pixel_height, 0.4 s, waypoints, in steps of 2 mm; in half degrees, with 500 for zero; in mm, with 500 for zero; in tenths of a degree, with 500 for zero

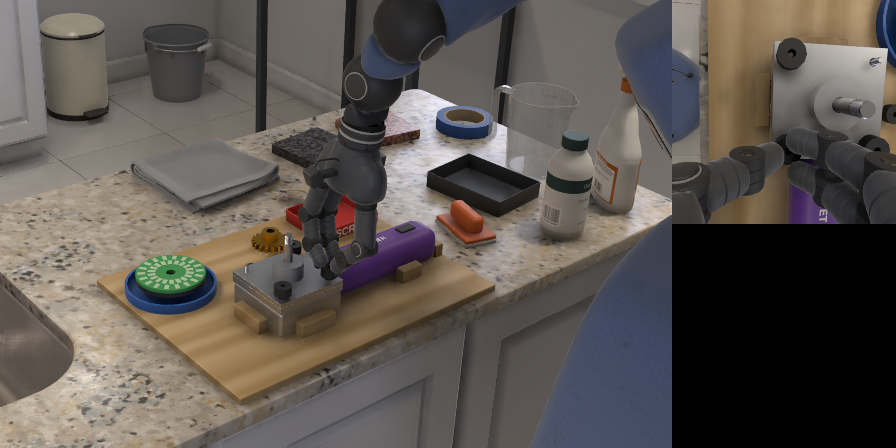R 30 766 1337, -15 99 1, -62 -10 78, 1, tips 0 -12 175, 15 11 175, -15 14 178. Base. Camera 1784, 2 47 88, 100 -4 0

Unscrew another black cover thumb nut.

R331264505500488499503t500498501i500503503m500499500 B500500500
